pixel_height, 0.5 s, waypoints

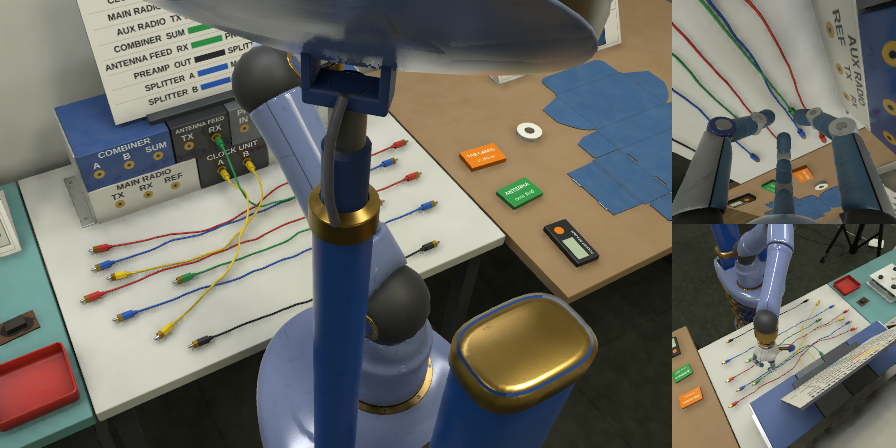R 9 909 1079, 9 99 14, 51 -16 84, 25, tips 0 -20 146, 18 11 147, -18 10 146. Base. Camera 1024, 1 73 68, 100 -2 0

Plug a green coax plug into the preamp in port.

R365151068490546509499t500500500i499500500m500500500 B500500500
